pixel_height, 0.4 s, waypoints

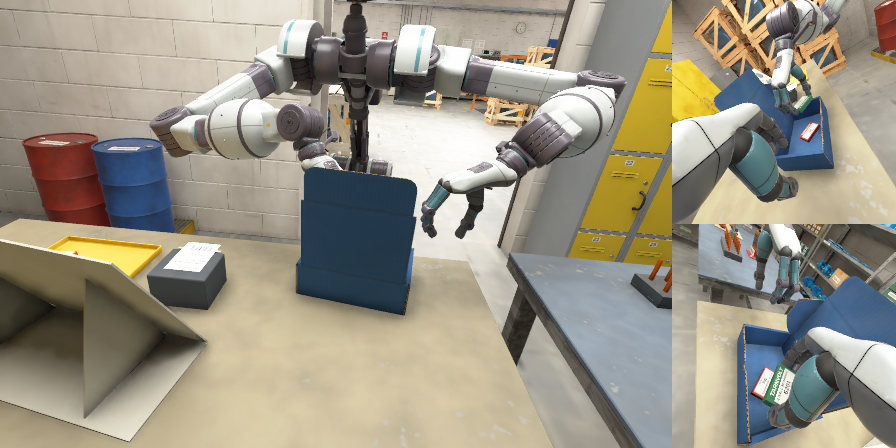R 26 373 738, 1 100 1, 68 0 -74, 70, tips 22 14 153, 30 104 155, 6 104 154. L 259 334 690, -18 98 -4, 96 18 19, 56, tips 21 -20 153, 30 -96 155, 6 -96 155. Base. Camera 498, 3 44 90, 100 -6 0

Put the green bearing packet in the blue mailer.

R350255069499504500485t500512499i500493500m500495500 L445227164500500500500t500500499i500499500m500500500 B500500500
